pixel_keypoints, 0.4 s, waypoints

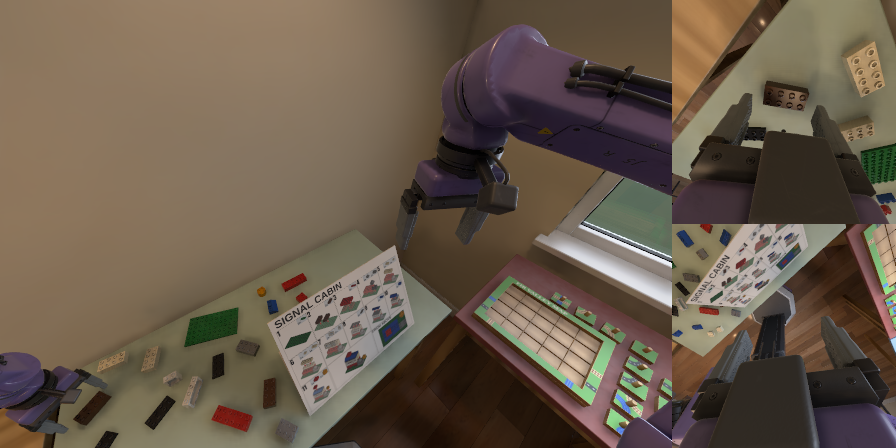R 158 19 362, 0 76 65, 99 -7 9, 94. L -645 457 566, 0 76 65, 30 -62 73, 81. Base. Camera 769, 0 -76 -65

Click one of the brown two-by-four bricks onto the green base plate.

R623414501 L217753546275738538233807544 B500500500
